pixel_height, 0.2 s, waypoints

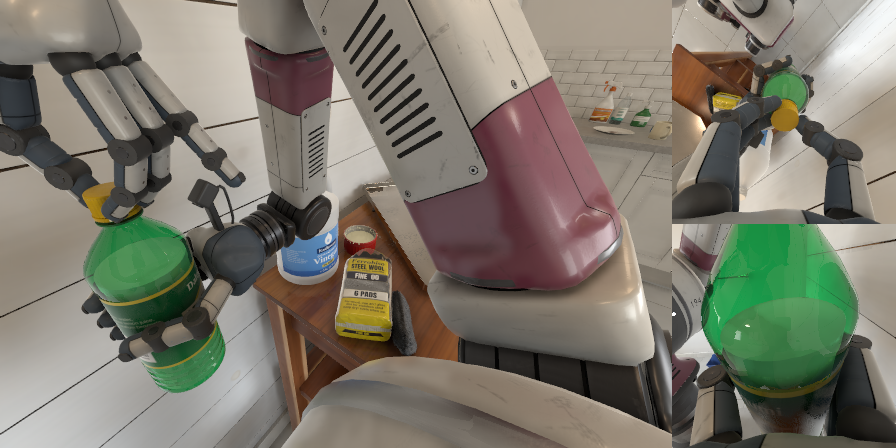R -195 218 161, -61 9 -79, -79 1 61, 32, tips 0 -27 143, 23 22 145, 0 23 145, -23 24 145. L -176 93 198, 0 100 0, -100 0 -2, 22, tips 0 21 144, 23 -12 146, 0 -19 146, -23 -87 142. Camera 464, 0 54 84, 100 0 0

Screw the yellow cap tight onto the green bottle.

R126325248500501500485t500520494i500494499m500488496r500483494 L116186372500526500485t500476489i500519491m500520492r500498499
